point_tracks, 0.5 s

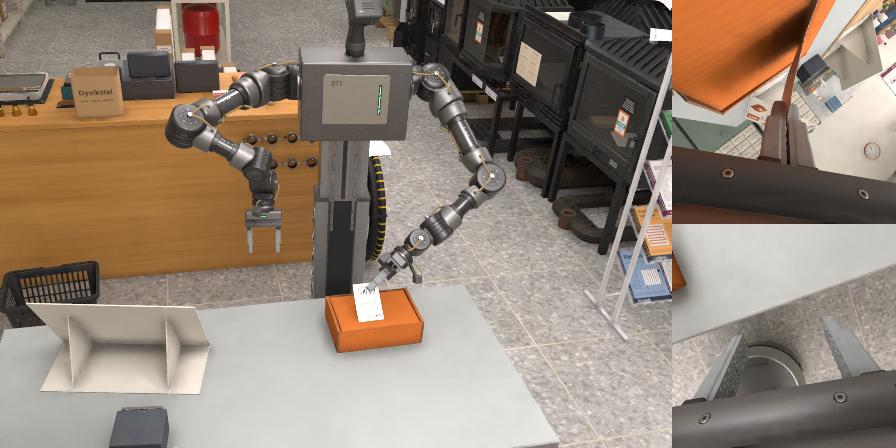R -222 76 2081, -1 98 20, -99 1 -10, 72. L 103 188 2004, -71 63 -32, 16 -30 -94, 0. Base. Camera 2162, 4 -85 -52
0: (262.6, 209.4, 2.057)
1: (278.0, 247.3, 2.086)
2: (248.2, 247.8, 2.076)
10: (396.8, 260.2, 2.042)
11: (370.2, 285.5, 1.995)
12: (368.8, 287.0, 2.014)
base: (0.000, 0.000, 0.000)

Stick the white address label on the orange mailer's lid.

0: (262.6, 209.3, 2.057)
1: (278.1, 247.2, 2.086)
2: (248.2, 247.7, 2.077)
10: (395.2, 264.3, 2.062)
11: (368.9, 289.8, 2.013)
12: (366.7, 291.2, 2.043)
